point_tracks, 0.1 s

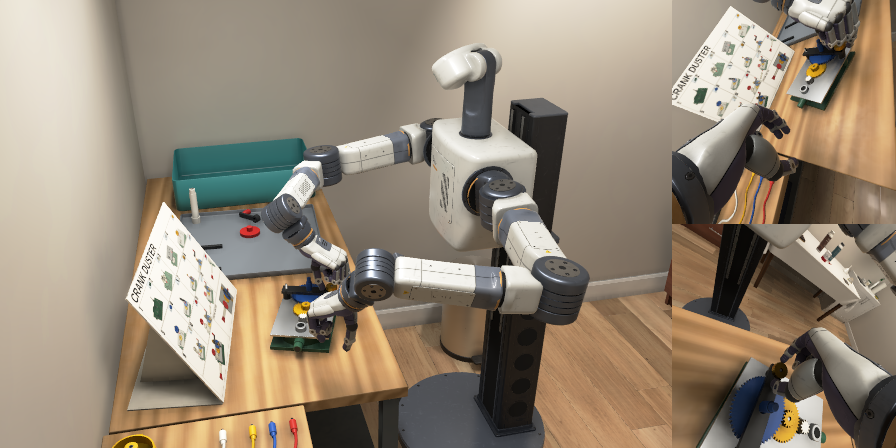R -9 146 1570, 3 89 46, 99 3 -13, 18, tips 15 24 125, 16 70 126, 6 44 74, -10 40 66, -21 40 60. L -1 227 1303, 2 89 46, 78 27 -57, 40, tips 15 -20 124, 23 -75 125, 6 -75 125, -10 -41 65, -22 -39 59. Base. Camera 926, -2 -89 -45
0: (329.1, 240.0, 1.515)
1: (323.1, 284.1, 1.572)
2: (338.9, 284.8, 1.567)
3: (0.015, 0.024, 0.125)
4: (0.016, 0.070, 0.126)
5: (0.006, 0.044, 0.074)
6: (-0.010, 0.040, 0.066)
7: (-0.021, 0.040, 0.060)
10: (333.2, 286.7, 1.248)
11: (346.5, 344.0, 1.286)
12: (322.8, 332.6, 1.320)
13: (0.015, -0.020, 0.124)
14: (0.023, -0.075, 0.125)
15: (0.006, -0.075, 0.125)
16: (-0.010, -0.041, 0.065)
17: (-0.022, -0.039, 0.059)
base: (0.000, 0.000, 0.000)

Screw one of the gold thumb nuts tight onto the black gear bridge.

0: (328.9, 240.0, 1.516)
1: (322.6, 283.9, 1.573)
2: (338.5, 284.6, 1.568)
3: (0.015, 0.023, 0.125)
4: (0.015, 0.069, 0.126)
6: (-0.010, 0.041, 0.066)
10: (333.1, 286.5, 1.249)
11: (346.4, 343.8, 1.286)
12: (322.7, 332.4, 1.321)
13: (0.015, -0.019, 0.124)
17: (-0.021, -0.039, 0.059)
